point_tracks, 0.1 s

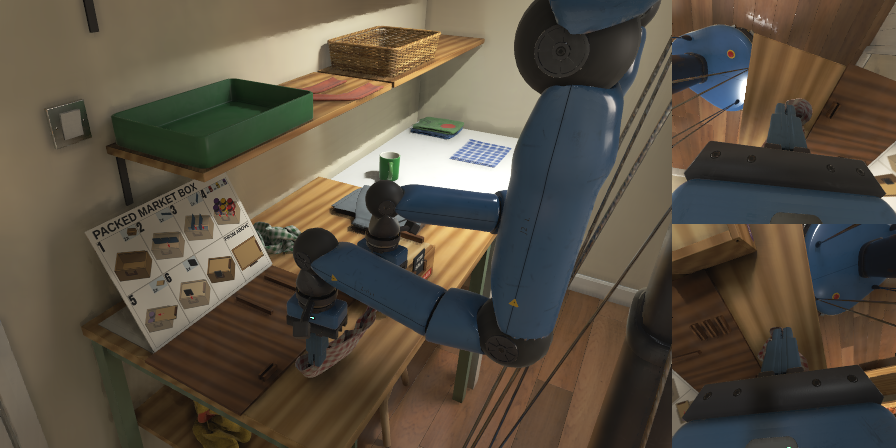R 92 149 1123, -1 88 48, 78 30 -54, 2. L -34 238 959, -1 87 49, -91 -21 36, 2. Base. Camera 815, 0 -88 -48
0: (381.3, 244.7, 1.066)
1: (374.3, 291.3, 1.129)
2: (382.8, 295.2, 1.118)
10: (315.9, 301.6, 0.901)
11: (311.0, 352.9, 0.963)
12: (321.9, 356.5, 0.955)
base: (0.000, 0.000, 0.000)

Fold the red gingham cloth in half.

0: (385.4, 235.0, 1.055)
1: (377.2, 282.2, 1.119)
2: (386.6, 286.2, 1.107)
10: (317.9, 291.7, 0.887)
11: (312.2, 344.1, 0.951)
12: (324.6, 348.5, 0.941)
